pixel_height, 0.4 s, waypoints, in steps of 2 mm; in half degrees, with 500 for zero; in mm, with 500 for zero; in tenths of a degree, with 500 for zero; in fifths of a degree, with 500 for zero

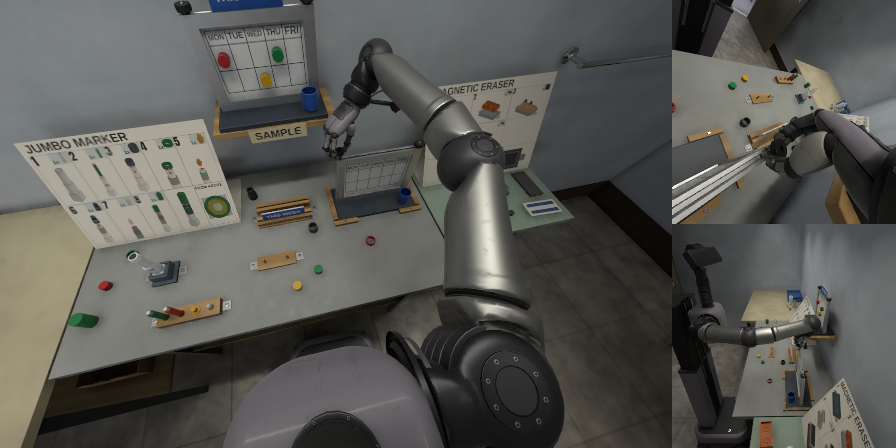R 10 394 453, -1 100 1, -79 0 -61, 20, tips 11 23 104, 19 55 105, 5 56 105, -8 35 49. Base. Head -12 59. Camera 1412, 0 86 52, 100 0 0

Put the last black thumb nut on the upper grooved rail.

R339153505500500500482t502507499i499497499m500495498r500500501 B500500500
